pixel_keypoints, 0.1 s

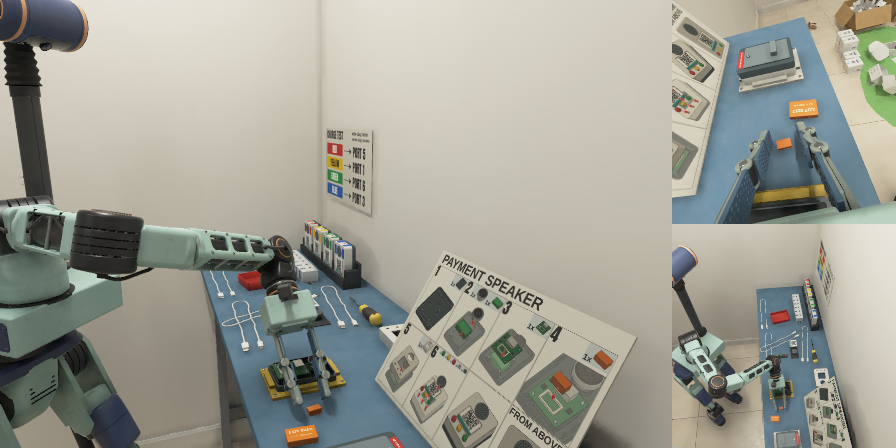R -48 301 858, 30 84 -45, -90 10 -43, 40. Base. Camera 1348, 0 -98 -22

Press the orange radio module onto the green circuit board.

R458657503490743503460755503
